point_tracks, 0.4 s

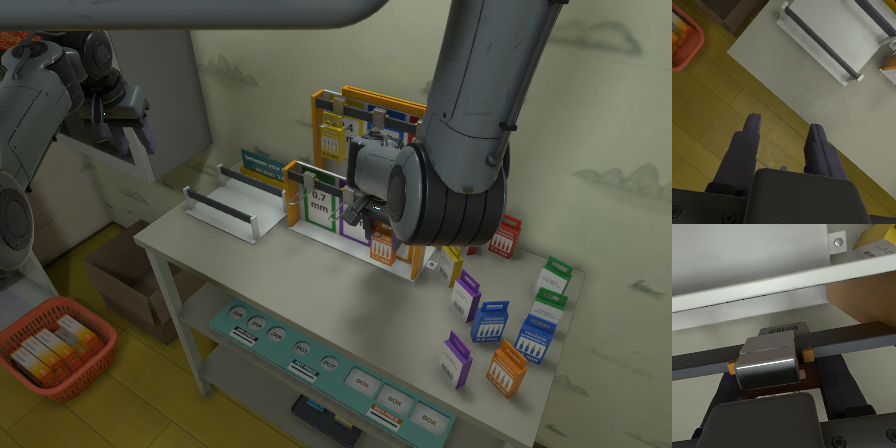R 97 26 940, 9 68 73, 85 34 -41, 51. L -362 -144 837, 2 49 87, 100 0 -2, 40. Base. Camera 753, -1 -76 -65
0: (382.1, 193.4, 0.852)
1: (367.5, 229.9, 0.955)
2: (398.5, 242.1, 0.925)
10: (106.1, 95.2, 0.732)
11: (152.2, 143.7, 0.836)
12: (119.4, 143.7, 0.837)
base: (0.000, 0.000, 0.000)

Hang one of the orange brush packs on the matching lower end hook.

0: (382.0, 193.4, 0.852)
1: (363.8, 228.5, 0.958)
2: (402.3, 243.6, 0.922)
10: (105.9, 95.2, 0.732)
11: (152.1, 143.6, 0.836)
12: (119.3, 143.6, 0.837)
